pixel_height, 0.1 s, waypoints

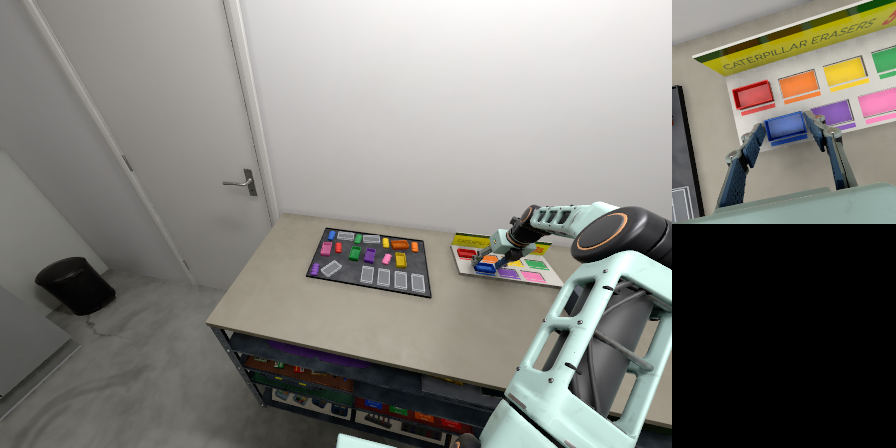R 561 613 580, 6 94 34, 98 1 -19, 71. Base. Camera 665, 0 60 80, 100 0 0

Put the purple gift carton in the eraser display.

R488259067500499500500 B500500500
